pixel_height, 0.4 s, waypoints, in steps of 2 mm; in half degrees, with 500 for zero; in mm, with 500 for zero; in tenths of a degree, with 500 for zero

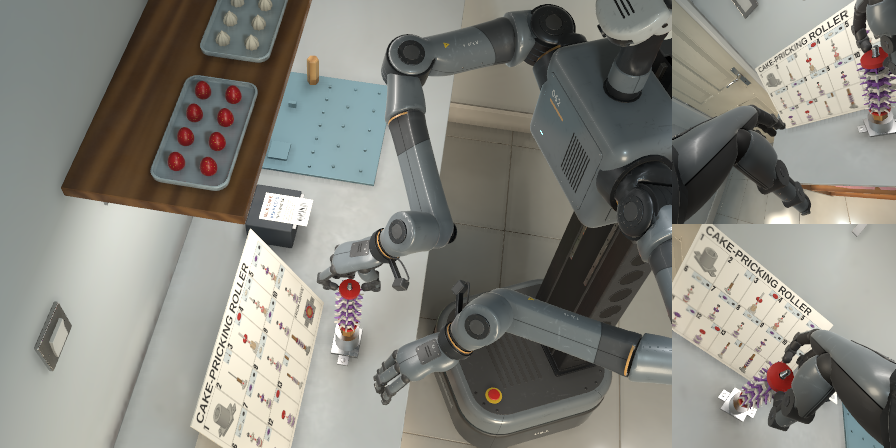R 40 1401 790, 0 100 -3, -98 1 18, 28, tips 17 16 108, 27 76 109, 6 44 68, -13 41 60. L 151 1388 600, -1 100 -1, 96 1 28, 96, tips 17 13 122, 29 -106 123, 6 -107 125, -18 -107 121. Base. Camera 2437, 1 83 56, 100 -1 0

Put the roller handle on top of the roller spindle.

R349280527500500500502t500499500i500501500m500500506r500499506 L410373525 B500500500
